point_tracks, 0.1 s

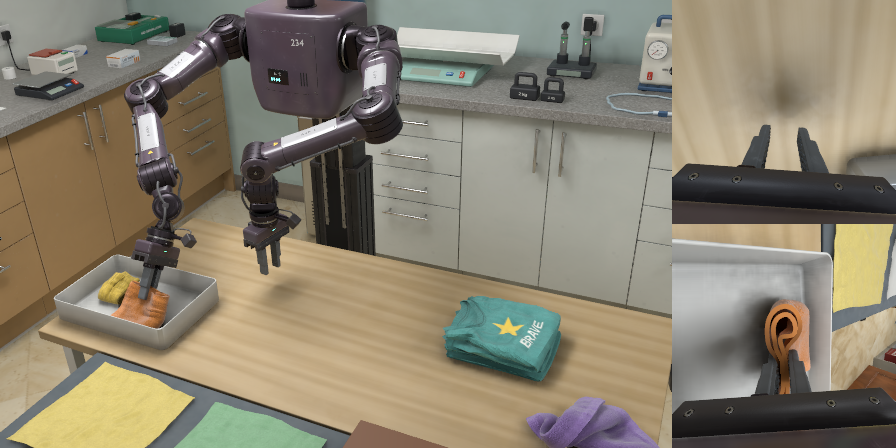R -438 163 1688, -23 97 -6, -41 -16 -90, 11. L -160 101 1780, 5 88 47, -62 40 -68, 32. Base. Camera 985, -5 -88 -47
0: (158.2, 243.0, 1.695)
1: (149.6, 294.0, 1.701)
2: (141.1, 293.0, 1.674)
10: (264.3, 221.2, 1.723)
11: (261.8, 269.3, 1.762)
12: (276.4, 259.9, 1.798)
base: (0.000, 0.000, 0.000)

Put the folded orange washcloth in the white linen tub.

0: (159.5, 244.9, 1.701)
1: (153.1, 295.4, 1.713)
2: (145.3, 295.4, 1.688)
